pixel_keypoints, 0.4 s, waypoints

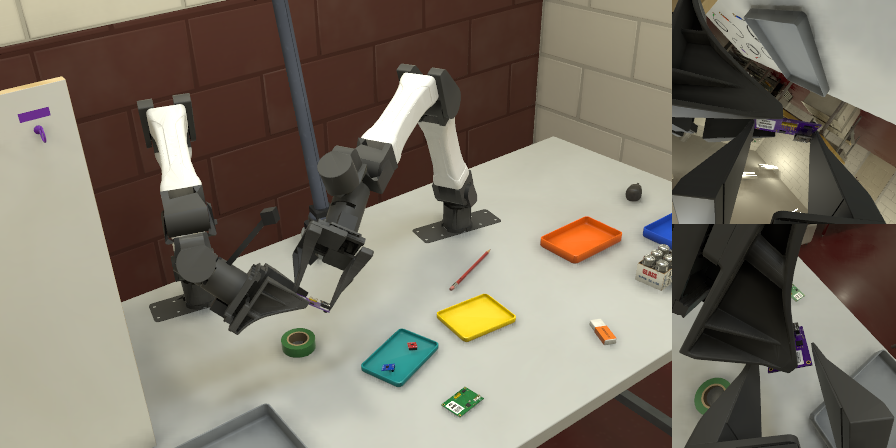R -56 117 1215, 83 54 14, 6 16 -99, 56. L -36 116 1216, -27 81 -53, 92 38 12, 59. Camera 875, -6 -87 -49

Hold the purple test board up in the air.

R405552499 L497516500498619499456593500
